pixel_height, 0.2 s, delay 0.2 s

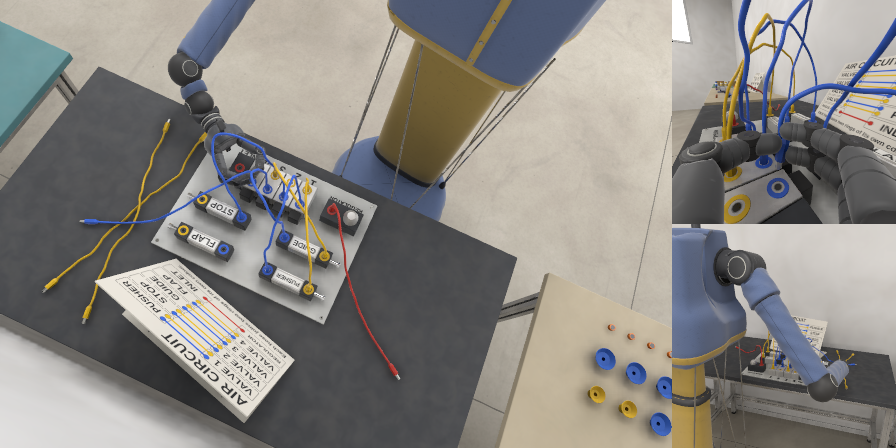R -110 1143 514, 58 5 -81, -81 4 -58, 0, tips 0 -14 158, 15 4 160, -15 12 160. Base. Camera 1251, 10 94 32, 99 -10 0

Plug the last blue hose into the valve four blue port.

R250177110500500500500t500515490i500485490m500486492 B500500500
